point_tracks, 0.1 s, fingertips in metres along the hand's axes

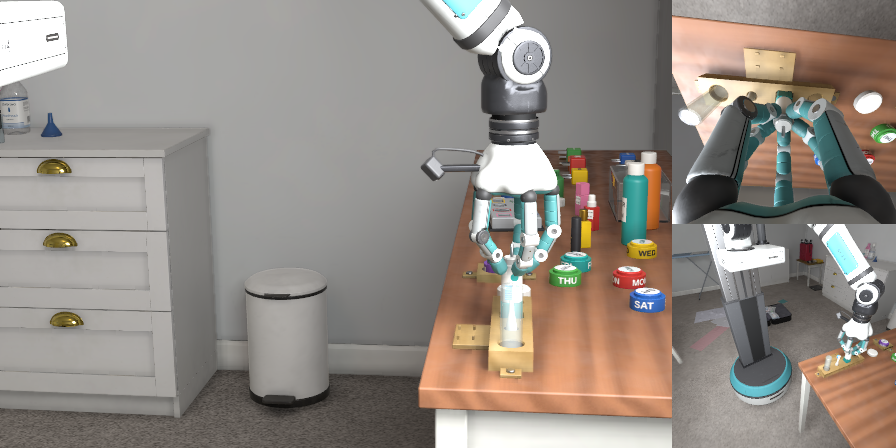R 218 46 1329, 3 98 22, 85 -14 51, 19, tips 0 -19 146, 17 -6 146, 10 13 146, -10 13 146, -17 -5 146. Base. Camera 433, -2 -98 -22
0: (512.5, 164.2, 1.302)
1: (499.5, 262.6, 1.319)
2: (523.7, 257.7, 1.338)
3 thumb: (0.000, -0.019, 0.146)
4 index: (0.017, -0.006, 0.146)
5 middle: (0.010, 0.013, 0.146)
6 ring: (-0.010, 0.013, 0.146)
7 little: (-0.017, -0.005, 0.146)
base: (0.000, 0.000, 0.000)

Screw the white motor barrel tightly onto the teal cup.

0: (512.6, 164.3, 1.303)
1: (502.0, 260.7, 1.328)
2: (521.3, 259.6, 1.331)
3 thumb: (0.000, 0.000, 0.134)
4 index: (-0.011, 0.003, 0.126)
5 middle: (-0.007, -0.010, 0.126)
6 ring: (0.008, -0.010, 0.126)
7 little: (0.010, 0.003, 0.126)
